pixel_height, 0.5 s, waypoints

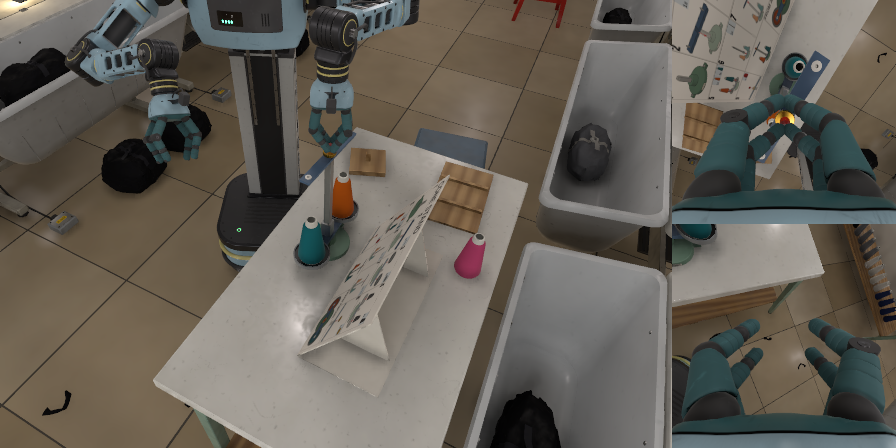R -342 691 821, 16 76 -63, -70 -36 -62, 50, tips 18 -33 131, 19 33 131, -19 33 131, -19 -33 131. L 7 592 757, 0 99 -17, -100 0 3, 0, tips 19 6 131, 19 -6 132, -19 -6 131, -19 7 131. Base. Camera 942, 2 74 67, 100 -3 0

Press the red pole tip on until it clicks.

R176154251500500500501t500500500i500500500m500501500r500499500 L329144340500500500501t500497498i500506497m500505497r500495498 B500500500
